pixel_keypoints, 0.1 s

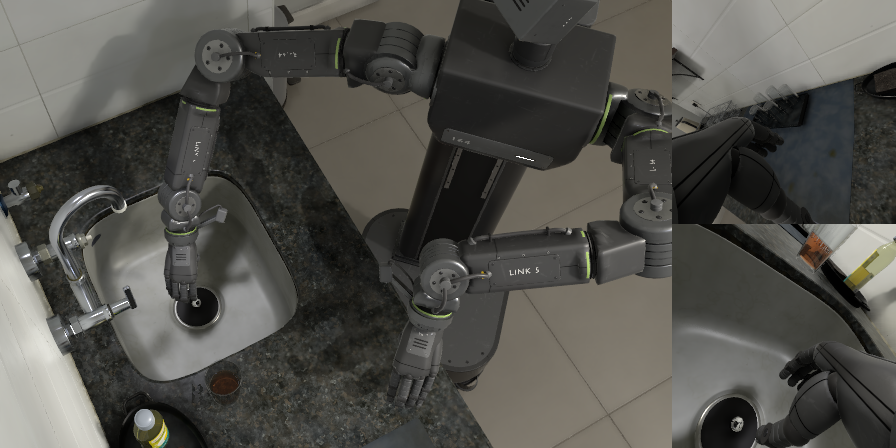R -292 118 1717, -2 44 90, -2 90 -44, 53, tips 12 7 105, 17 72 106, 3 72 105, -11 72 102, -23 74 91. L 100 221 1281, -6 45 89, 27 -85 45, 81, tips 13 10 103, 18 -89 104, 3 -90 105, -11 -90 102, -24 -88 86. Camera 2400, 6 -45 -89

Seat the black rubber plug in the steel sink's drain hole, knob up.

done
